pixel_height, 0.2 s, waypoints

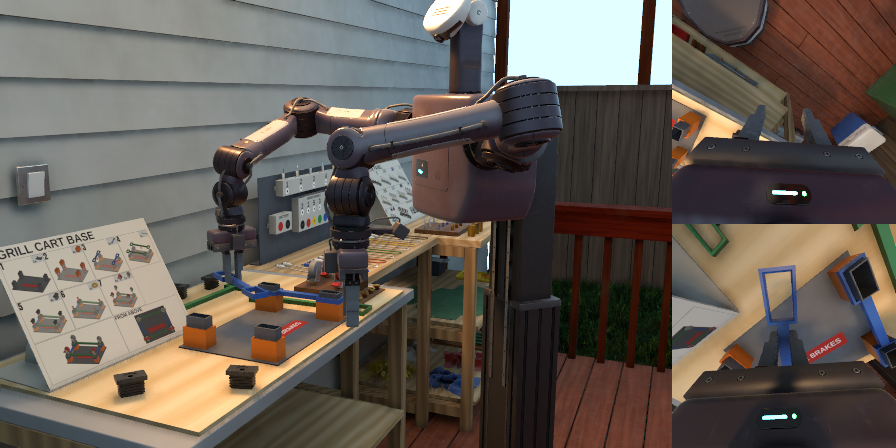R -253 433 1675, 1 100 1, 86 -1 52, 15. L 24 368 1169, 0 100 0, 8 0 -100, 52. Base. Camera 564, 0 18 98, 100 0 0

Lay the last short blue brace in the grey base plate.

R228283128499482501494 L350313195 B500500500
